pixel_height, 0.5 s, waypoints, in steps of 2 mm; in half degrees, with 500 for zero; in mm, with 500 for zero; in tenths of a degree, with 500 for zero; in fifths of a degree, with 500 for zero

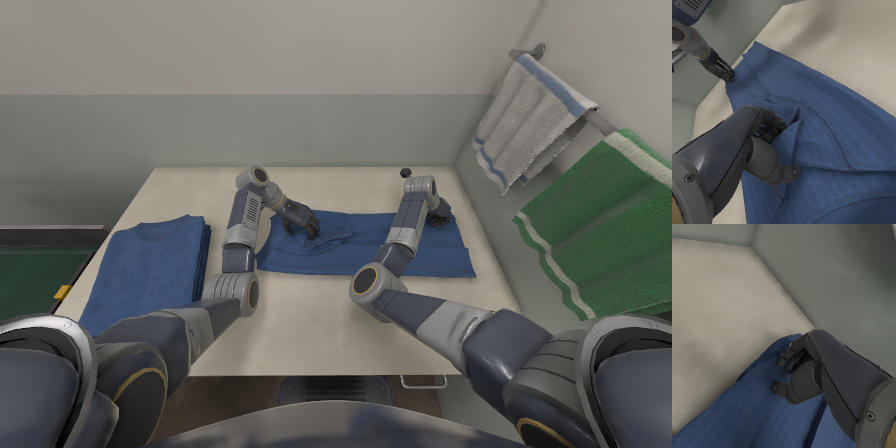R 321 633 471, 0 100 0, 94 0 35, 24, tips 16 24 125, 21 61 125, 4 64 124, -13 59 122, -27 61 110. L -119 635 411, 1 100 0, -98 1 22, 61, tips 16 -12 124, 21 -86 126, 4 -88 126, -13 -83 121, -27 -84 109. Base. Head 0 54. Camera 1455, 0 81 58, 100 0 0

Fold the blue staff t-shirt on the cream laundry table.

R439218411500500500496t499506499i500501500m500501501l500500500 L300234409500500501475t500487499i500510499m500512499r500509500l500508500 B500500500
